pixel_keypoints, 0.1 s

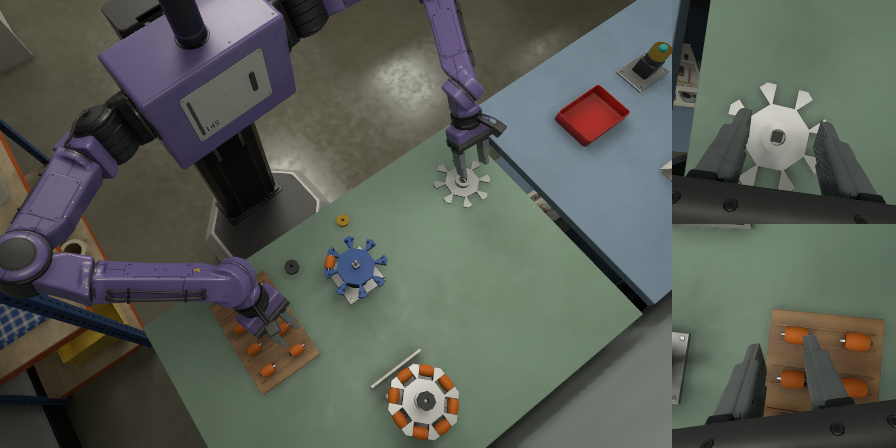R -108 232 1001, 41 60 68, -62 73 -27, 35. L 339 -146 1151, 29 71 64, -85 50 -17, 57. Base. Camera 1133, -3 -37 -93

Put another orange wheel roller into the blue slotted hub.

R407663519444693512423718515 L629349500 B500500500
